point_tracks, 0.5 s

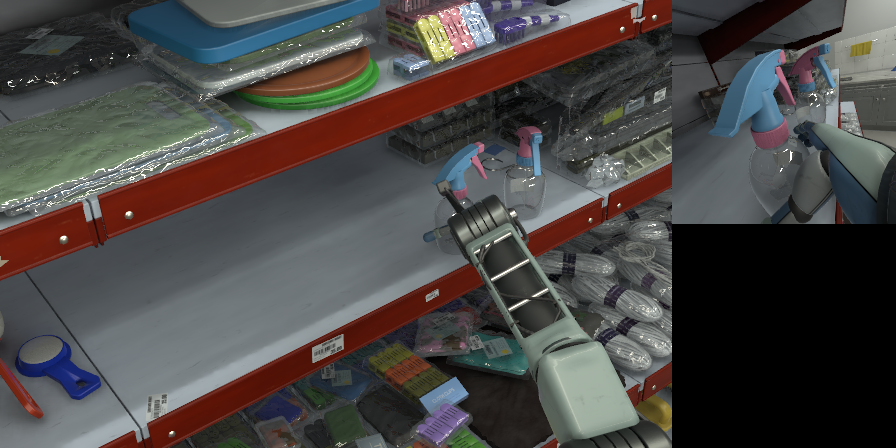R 195 -2 1463, -47 22 86, 77 -39 52, 81, tips 13 -31 89, 18 111 89, 4 109 92, -10 107 91, -25 102 74. Camera 833, -6 -84 -53
0: (499.1, 204.5, 1.360)
1: (431.7, 233.5, 1.437)
2: (474.3, 209.9, 1.488)
3: (0.013, -0.031, 0.089)
4: (0.018, 0.111, 0.089)
5: (0.004, 0.109, 0.092)
6: (-0.010, 0.107, 0.091)
7: (-0.025, 0.102, 0.074)

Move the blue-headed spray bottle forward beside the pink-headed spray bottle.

0: (509.6, 206.7, 1.344)
1: (440.8, 235.8, 1.421)
2: (483.6, 211.9, 1.472)
3: (0.012, -0.032, 0.088)
4: (0.017, 0.110, 0.090)
5: (0.003, 0.111, 0.091)
6: (-0.011, 0.111, 0.088)
7: (-0.026, 0.105, 0.069)
